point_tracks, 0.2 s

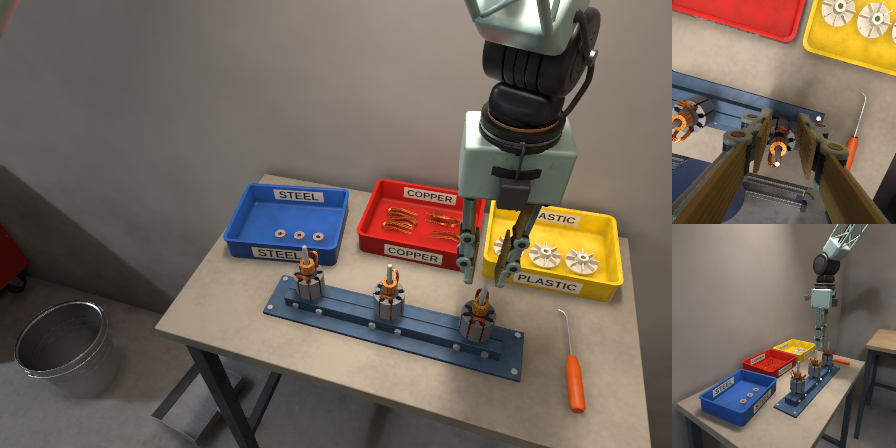R 224 65 709, 6 72 69, 98 9 -18, 33. Base. Camera 701, -6 -72 -69
0: (499.2, 206.8, 0.626)
1: (466.6, 264.6, 0.713)
2: (503.2, 268.6, 0.704)
base: (0.000, 0.000, 0.000)

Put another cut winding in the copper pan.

0: (499.3, 225.2, 0.638)
1: (467.4, 277.8, 0.728)
2: (503.3, 284.9, 0.714)
